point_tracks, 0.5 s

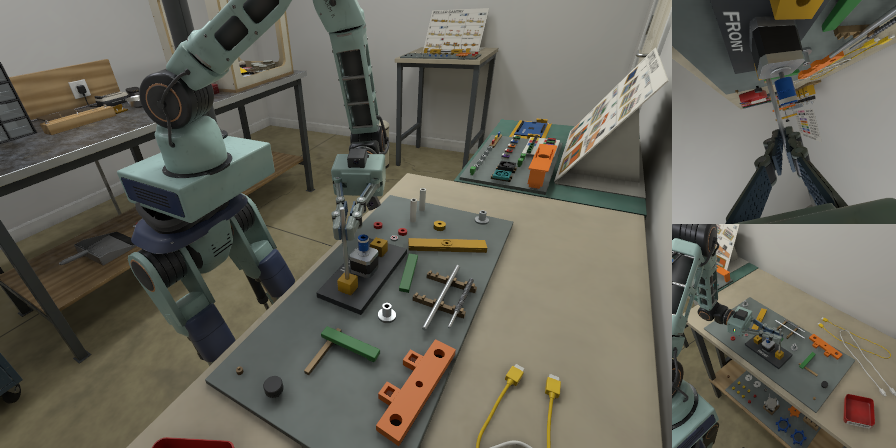R 15 5 605, -20 65 -73, 97 5 -22, 7. Base. Camera 475, -7 -84 -53
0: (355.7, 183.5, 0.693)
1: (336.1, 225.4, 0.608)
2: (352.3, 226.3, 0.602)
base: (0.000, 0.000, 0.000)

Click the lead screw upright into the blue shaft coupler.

0: (356.0, 182.5, 0.694)
1: (332.0, 224.0, 0.611)
2: (357.2, 225.3, 0.602)
